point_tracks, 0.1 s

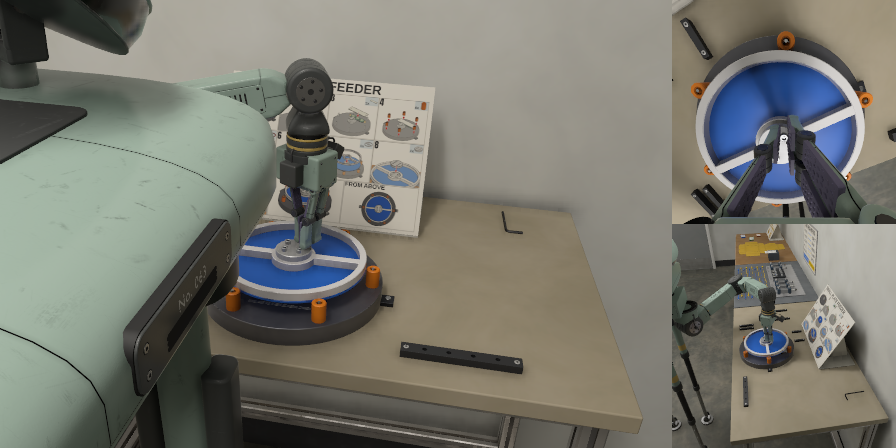R -50 16 1043, -4 89 45, 80 30 -52, 8. Base. Camera 589, 4 -89 -45
0: (305.7, 164.4, 0.989)
1: (297.9, 229.9, 1.050)
2: (311.1, 235.2, 1.035)
base: (0.000, 0.000, 0.000)

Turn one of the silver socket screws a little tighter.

0: (306.5, 164.4, 0.988)
1: (295.0, 228.6, 1.054)
2: (315.4, 236.7, 1.031)
